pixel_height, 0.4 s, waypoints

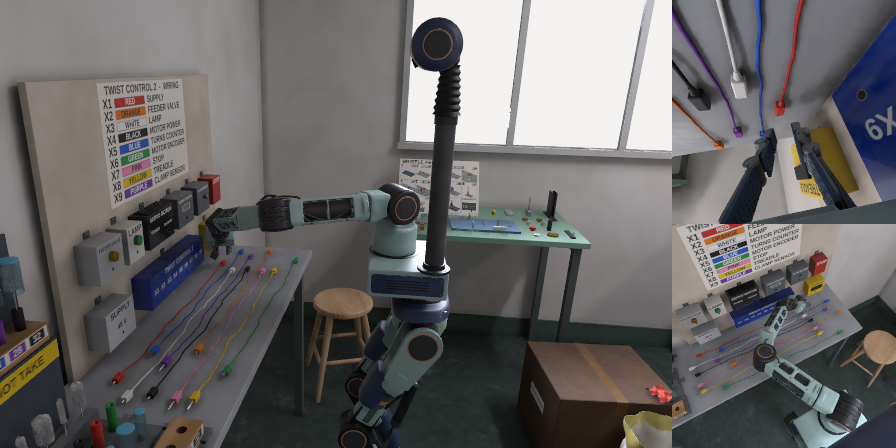R -416 675 1764, -15 65 75, -98 -1 -20, 27. Base. Camera 744, 1 30 95, 100 -2 0

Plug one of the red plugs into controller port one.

R221250065500501500504 B500500500
